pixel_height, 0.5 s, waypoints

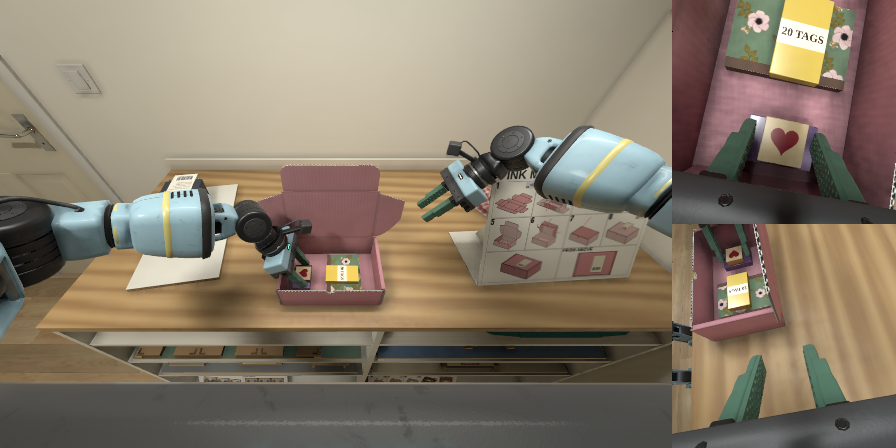R 220 395 432, -64 77 0, -1 0 100, 38. L -85 532 341, 42 91 0, -1 0 -100, 54. Base. Head 0 46. Camera 568, 0 72 70, 100 0 0

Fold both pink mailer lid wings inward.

R425209172 L297257096500500501494 B500500500
